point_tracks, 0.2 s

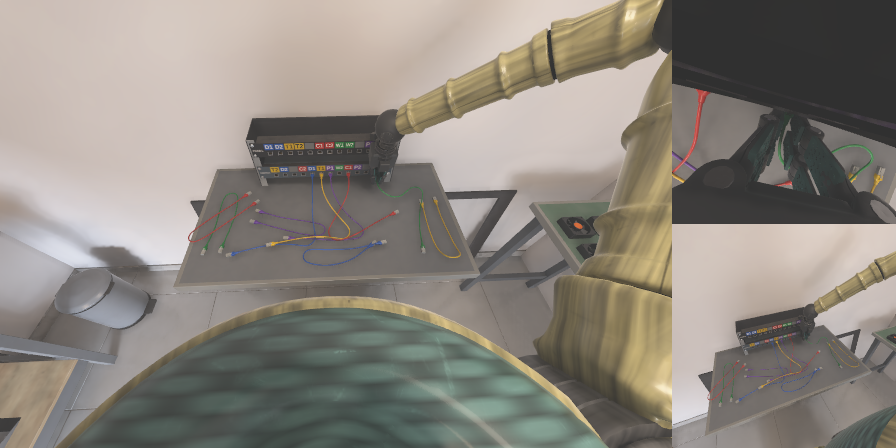R 145 -172 853, -2 39 92, 100 -3 3, 11. Base. Head -3 54. Camera 671, 0 -59 -81
0: (382.0, 153.0, 0.742)
1: (371.1, 175.2, 0.852)
2: (379.8, 175.0, 0.853)
base: (0.000, 0.000, 0.000)
head: (-0.048, 0.940)

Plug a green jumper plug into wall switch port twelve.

0: (382.2, 153.3, 0.742)
1: (369.1, 175.5, 0.852)
2: (382.0, 175.2, 0.853)
